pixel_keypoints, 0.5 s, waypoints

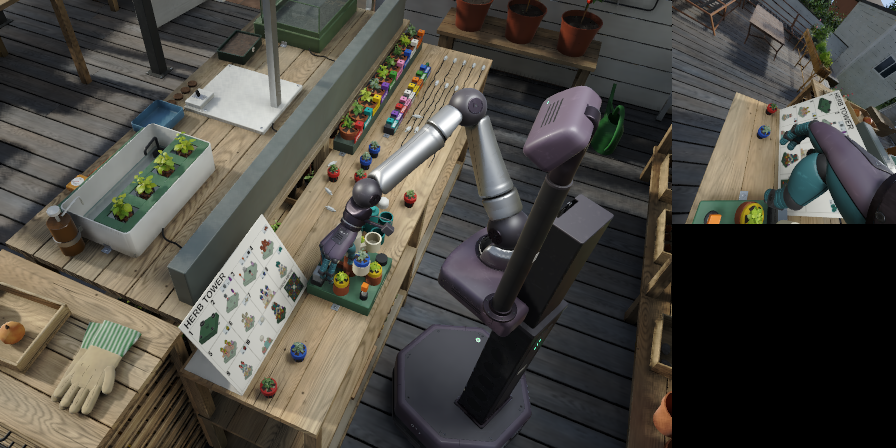R 10 125 1492, 0 67 75, -71 52 -47, 68, tips 15 5 125, 24 89 126, 6 88 126, -10 40 66, -22 40 58. Base. Camera 1461, 3 -66 -75

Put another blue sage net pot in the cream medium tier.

R463633516480656512448676520t500499500i500500500m500501500r500500500l501499502 B500500500
